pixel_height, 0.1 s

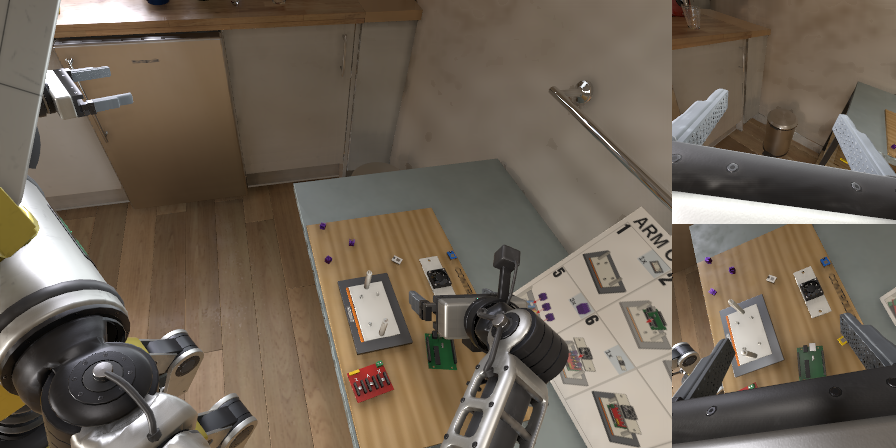R 212 541 314, -5 73 69, 100 1 7, 110. L -444 472 764, 76 14 64, 64 3 -77, 110. Base. Camera 726, 4 76 65, 100 -5 0

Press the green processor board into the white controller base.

R460310176496506500500 L114084254 B500500500
